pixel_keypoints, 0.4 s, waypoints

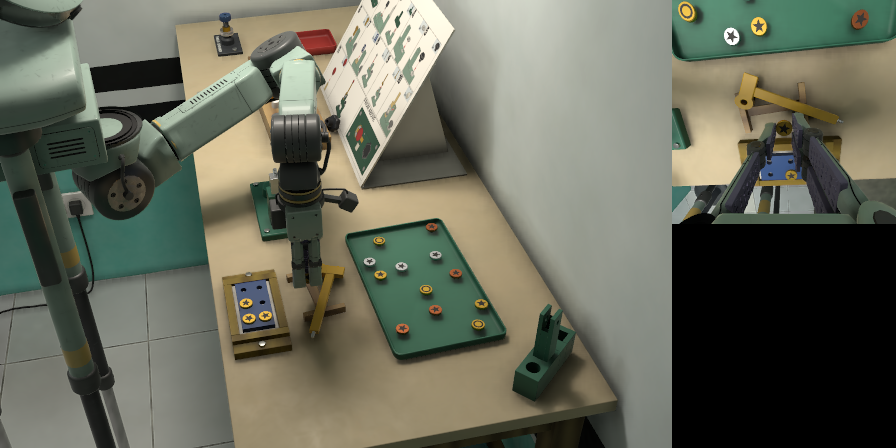R -48 74 1334, 3 79 61, 15 60 -79, 20. Base. Camera 939, -2 -79 -61

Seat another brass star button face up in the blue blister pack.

R409477507415557505417578508 B500500500
